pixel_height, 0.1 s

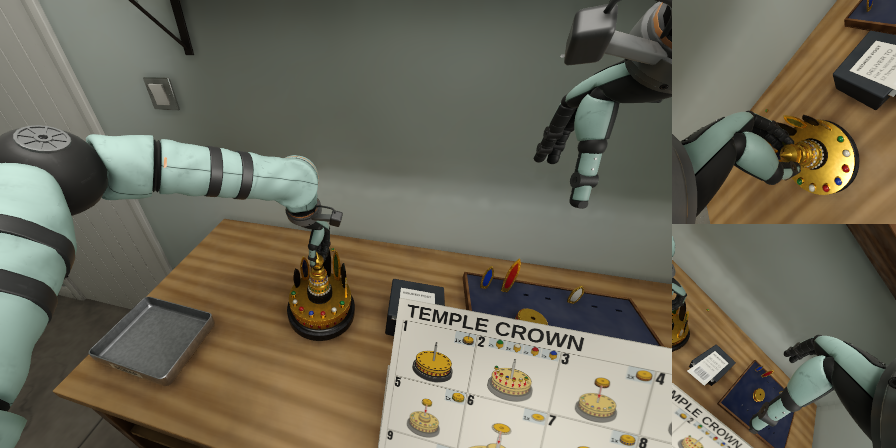R 227 138 270, 0 100 0, 26 0 97, 81, tips 13 -10 103, 18 89 104, 3 90 105. L -50 420 450, -10 94 -33, -29 -34 -89, 19, tips 11 -24 104, 20 -56 105, 5 -55 105. Base. Head 15 31. Camera 599, -1 59 81, 100 2 0

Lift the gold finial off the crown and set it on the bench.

R560172461 L316258179500446501485t506477492i498512496m500510497 B500500500
